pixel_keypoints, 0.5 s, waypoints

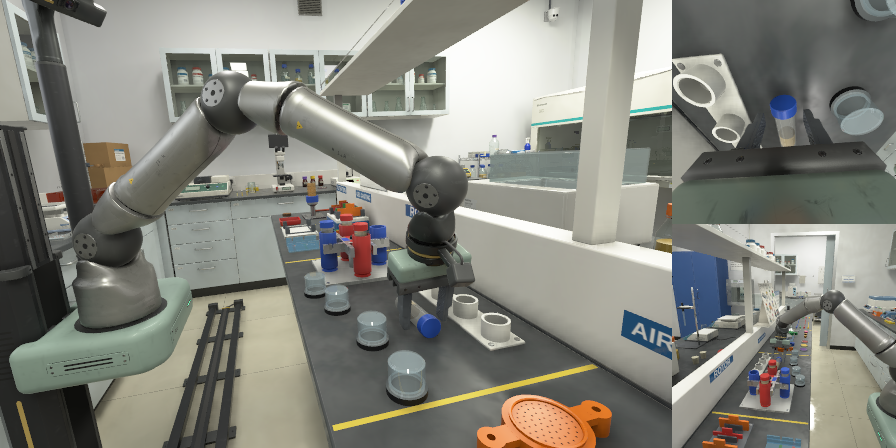R 141 148 533, 5 88 47, -97 16 -19, 54. Camera 283, -5 -98 -20

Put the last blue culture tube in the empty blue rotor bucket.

R618579394614641464571654460
